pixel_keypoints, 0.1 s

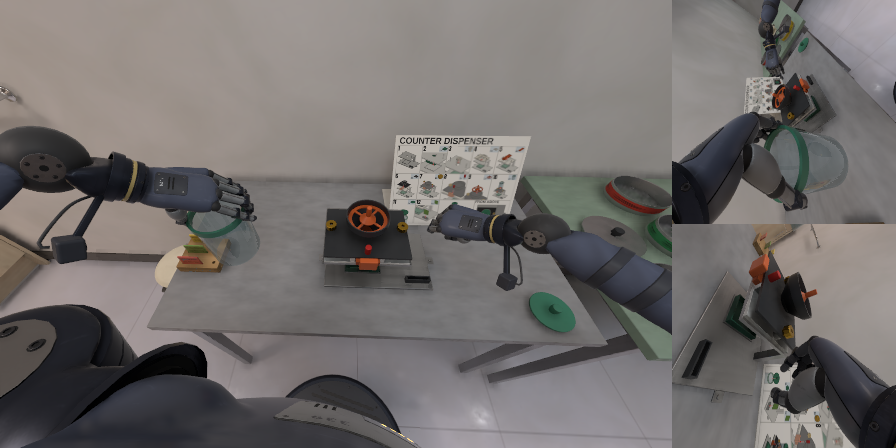R 276 25 622, 4 17 99, -93 -36 10, 15, tips 15 25 124, 15 68 125, 7 43 74, -10 40 66, -22 39 59. L -223 -11 452, 1 32 95, -99 13 -4, 96, tips 14 14 121, 21 -108 123, 5 -100 125, -12 -98 122, -28 -98 106. Base. Head 17 50. Camera 656, 0 -64 -77

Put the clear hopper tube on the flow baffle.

R624502500611518500595508501t500500500i500500500m500500500r500499499l500500500 L369415470376471481433461475t496486502i499517504m500512500r501504500l500500500 B500500500
